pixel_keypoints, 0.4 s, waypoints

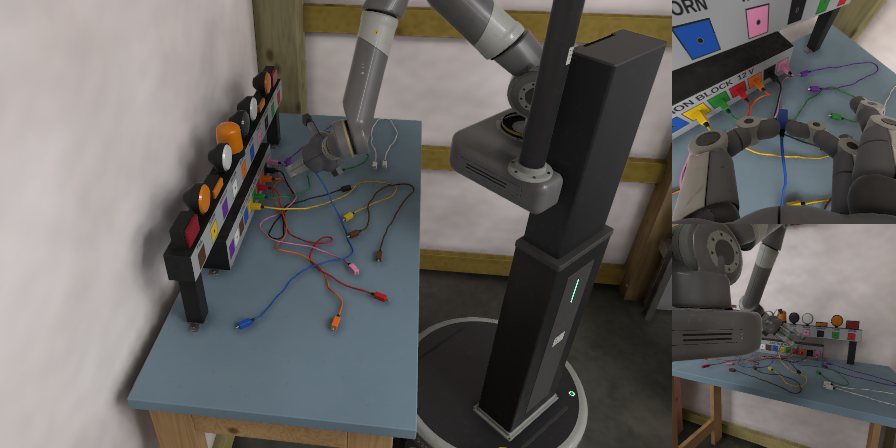R -80 -162 1544, -41 11 91, 78 -48 41, 6, tips 0 -17 158, 30 94 176, 0 12 160, -30 95 176. Base. Camera 1778, 0 -80 -60

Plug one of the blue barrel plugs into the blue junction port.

R474421491443445476446440477t500510495i500500500m500484490r500500500
